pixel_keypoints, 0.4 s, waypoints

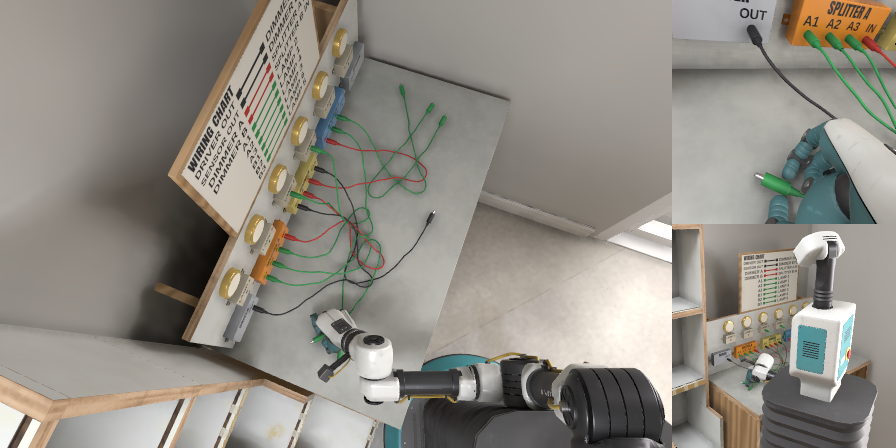R -36 275 1184, -26 44 86, -50 -82 28, 9, tips 18 30 107, 18 62 108, 7 45 64, -10 43 57, -21 41 52. Base. Camera 1985, -6 -28 -96

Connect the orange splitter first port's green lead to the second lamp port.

R497647500488676499481657501t499499499i499503500m500499510r500499505l500499504 B500500500
